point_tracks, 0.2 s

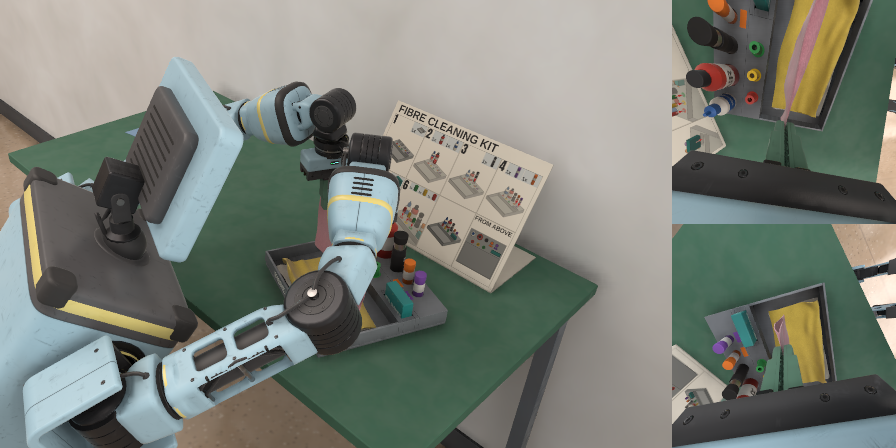R 46 54 1258, -6 83 56, -93 16 -33, 2. L -17 -45 1399, -6 83 56, -92 17 -34, 2. Base. Camera 920, 6 -83 -56
0: (364.9, 197.6, 1.191)
1: (365.0, 250.8, 1.262)
2: (354.1, 252.9, 1.255)
10: (329.6, 150.2, 1.332)
11: (321.6, 202.3, 1.395)
12: (331.6, 200.6, 1.403)
base: (0.000, 0.000, 0.000)

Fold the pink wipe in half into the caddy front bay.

0: (371.7, 197.7, 1.195)
1: (372.4, 250.6, 1.266)
2: (360.7, 253.1, 1.258)
10: (335.9, 151.5, 1.336)
11: (327.8, 203.4, 1.399)
12: (337.9, 201.6, 1.407)
